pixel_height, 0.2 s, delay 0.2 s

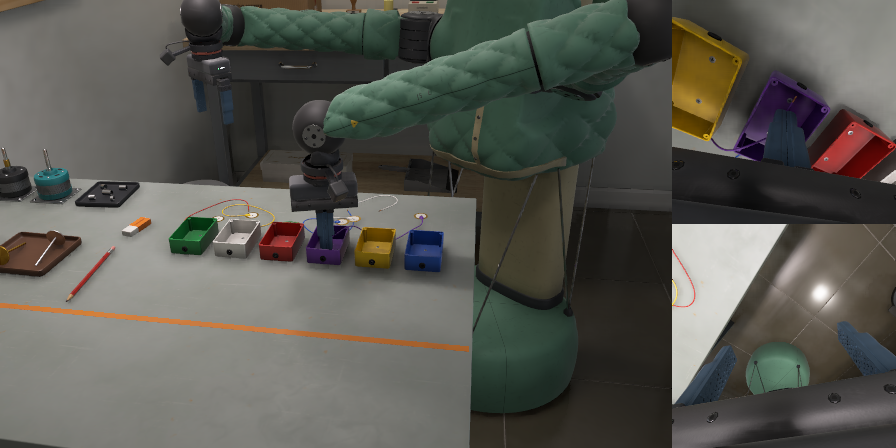R -285 424 1383, 0 100 0, -62 0 78, 110. L -39 545 992, 0 100 0, -100 0 -8, 0. Camera 569, -2 46 89, 100 4 0

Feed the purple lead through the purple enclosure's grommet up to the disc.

R214111145 L324243023500500500501
